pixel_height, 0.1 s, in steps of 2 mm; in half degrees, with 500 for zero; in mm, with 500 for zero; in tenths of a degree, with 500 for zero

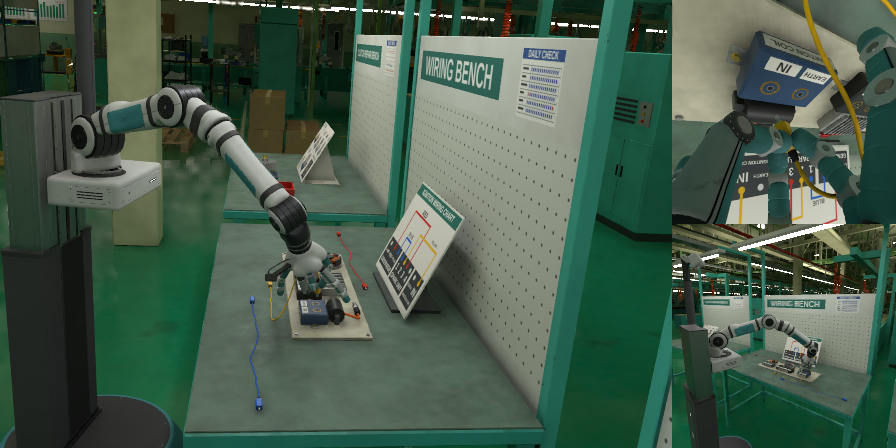R -12 604 1558, 29 84 46, 27 -53 80, 3, tips 0 -3 137, 90 -29 145, 12 6 143, -12 6 143, -90 -29 145. Base. Camera 1531, 2 27 96, 100 -6 0

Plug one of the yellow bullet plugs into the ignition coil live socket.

R315285464500500500497t500503498i500500500m483494490r517494490l500500500
